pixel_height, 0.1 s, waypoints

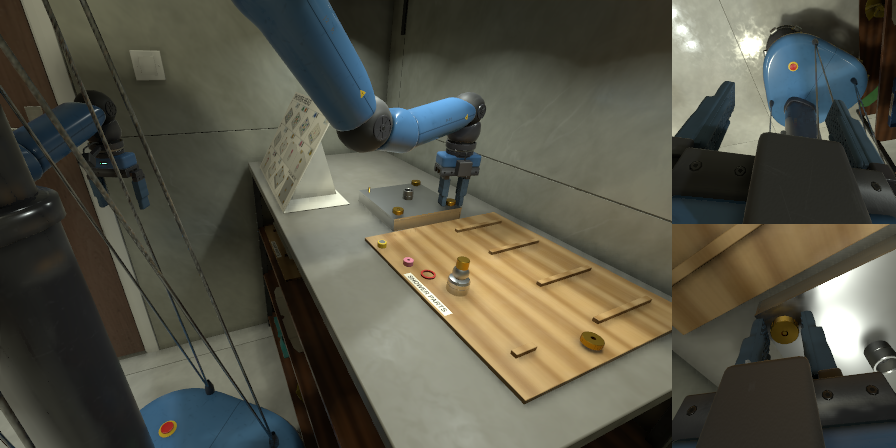R 301 328 781, 0 100 0, -100 0 -9, 34. L -527 331 752, 0 100 0, 100 0 -9, 94. Base. Camera 377, 1 46 89, 100 -1 0

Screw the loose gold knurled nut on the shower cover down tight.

R449199049500446500500 L123201045501501500500 B500500500
